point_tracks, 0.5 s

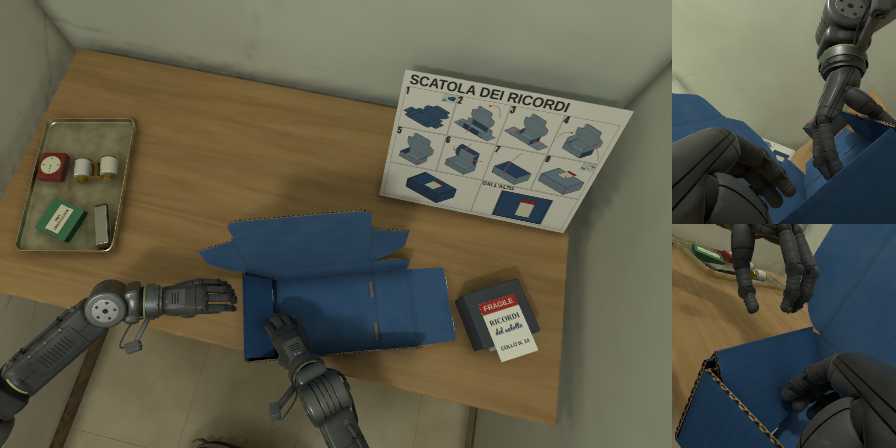R -117 239 916, -29 23 93, -38 -92 11, 70, tips 12 -2 104, 17 81 105, 4 81 105, -11 82 102, -23 82 89. L -218 163 890, 58 22 78, -81 27 52, 31, tips 13 -18 104, 17 -61 105, 3 -61 105, -10 -61 103, -23 -63 92. Base. Camera 1769, -1 -33 -94
0: (287.8, 343.9, 0.804)
1: (284.7, 364.9, 0.911)
2: (267.9, 322.0, 0.921)
3: (0.012, -0.002, 0.104)
4: (0.017, 0.081, 0.105)
5: (0.004, 0.081, 0.105)
6: (-0.011, 0.082, 0.102)
7: (-0.023, 0.082, 0.089)
10: (169.0, 301.9, 0.796)
11: (213.7, 309.4, 0.904)
12: (231.6, 304.8, 0.877)
13: (0.013, -0.018, 0.104)
14: (0.017, -0.061, 0.105)
15: (0.003, -0.061, 0.105)
16: (-0.010, -0.061, 0.103)
17: (-0.023, -0.063, 0.092)
base: (0.000, 0.000, 0.000)

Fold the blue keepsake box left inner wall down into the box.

0: (287.8, 343.7, 0.805)
1: (284.6, 364.6, 0.911)
2: (268.0, 322.2, 0.922)
3: (0.013, -0.002, 0.104)
4: (0.018, 0.079, 0.105)
5: (0.004, 0.081, 0.106)
10: (191.9, 298.8, 0.821)
11: (236.2, 304.7, 0.926)
12: (252.9, 299.4, 0.897)
13: (0.012, -0.017, 0.105)
